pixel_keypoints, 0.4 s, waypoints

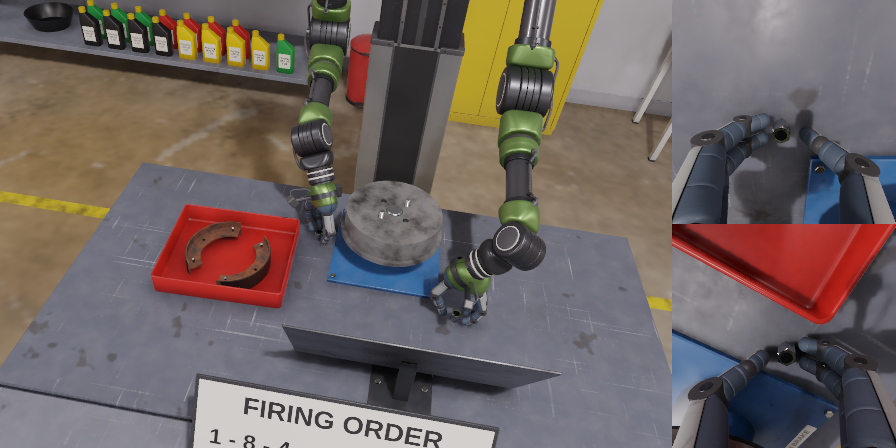R -38 19 1386, -7 74 67, -44 -63 64, 32, tips 0 -25 145, 12 24 147, -12 24 147. L 254 189 1231, -7 73 68, -97 -22 13, 32, tips 0 25 145, 12 -24 147, -12 -24 147. Base. Camera 1821, 7 -74 -67

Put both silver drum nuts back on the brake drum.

R486453501487518504480503497t500508500i500492500m500492500 L630574500608627499626634501t500492500i500508500m500509500 B500500500
